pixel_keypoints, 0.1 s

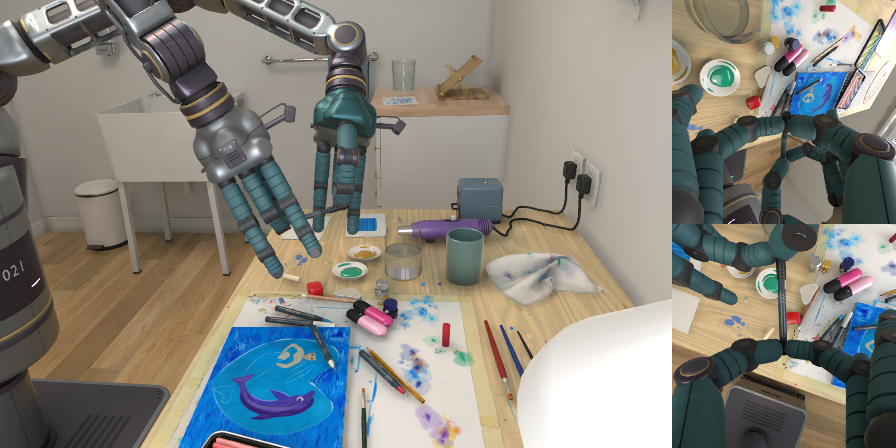R -98 -2 966, 44 76 47, 21 43 -88, 2, tips 0 -17 208, 37 139 226, 0 13 211, -37 124 232. L 11 -34 985, -4 96 -26, 9 -26 -96, 3, tips 0 20 209, 37 -124 232, 0 -12 211, -37 -124 232. Camera 514, -4 -92 -38

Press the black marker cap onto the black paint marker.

R414419500446494498448499503t500505497i500503498m500492495r500500500 L502387499500472502499475497t500486491i500499500m500519489r500499500
